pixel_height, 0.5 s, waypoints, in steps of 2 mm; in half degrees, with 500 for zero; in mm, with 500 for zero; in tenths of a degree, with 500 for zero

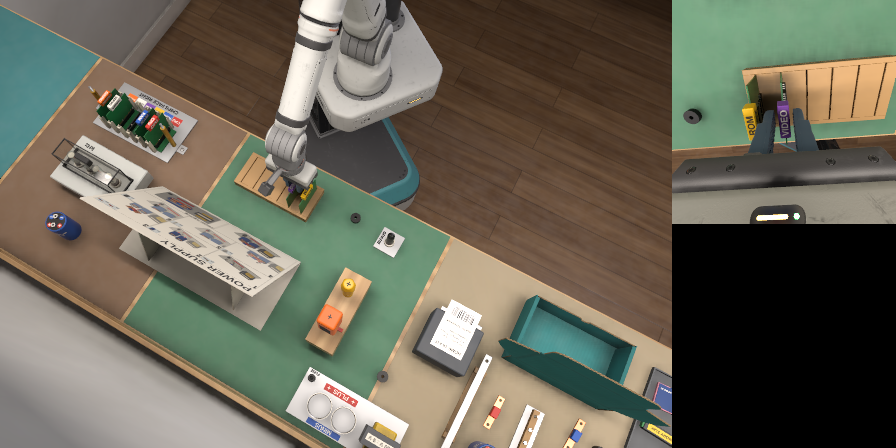R -103 1172 485, 0 100 0, -87 0 49, 21. Base. Camera 2080, 0 95 31, 100 0 0

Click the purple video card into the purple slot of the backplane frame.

R294183457499500500479 B500500500
